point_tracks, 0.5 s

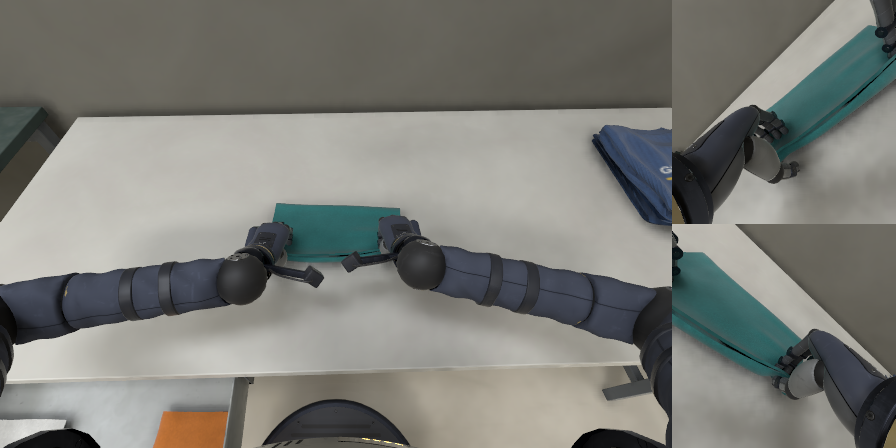R 105 53 687, 0 44 90, -6 -90 44, 7, tips 16 31 125, 21 52 126, 4 53 126, -13 48 121, -28 49 109. L -112 65 678, 0 41 91, -9 91 -41, 47, tips 15 -16 125, 21 -78 125, 4 -78 125, -13 -78 122, -27 -80 109. Base. Head 0 54. Camera 1409, 0 -59 -81
0: (392.6, 223.1, 0.579)
1: (384.3, 253.3, 0.681)
2: (382.8, 241.9, 0.693)
3: (0.016, 0.031, 0.125)
4: (0.021, 0.052, 0.126)
5: (0.004, 0.053, 0.126)
6: (-0.013, 0.048, 0.121)
7: (-0.028, 0.049, 0.109)
10: (272.5, 232.1, 0.569)
11: (280.3, 268.8, 0.664)
12: (285.1, 239.0, 0.692)
13: (0.015, -0.016, 0.125)
14: (0.021, -0.078, 0.125)
15: (0.004, -0.078, 0.125)
16: (-0.013, -0.078, 0.122)
17: (-0.027, -0.080, 0.109)
base: (0.000, 0.000, 0.000)
head: (0.000, 0.944)

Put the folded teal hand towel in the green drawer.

0: (392.8, 224.3, 0.583)
1: (384.5, 253.2, 0.686)
2: (383.3, 244.6, 0.695)
3: (0.016, 0.044, 0.121)
4: (0.020, 0.044, 0.123)
5: (0.004, 0.048, 0.124)
6: (-0.013, 0.047, 0.121)
10: (273.3, 230.3, 0.573)
11: (280.8, 267.1, 0.669)
12: (285.6, 237.5, 0.697)
17: (-0.028, -0.080, 0.109)
head: (0.000, 0.942)
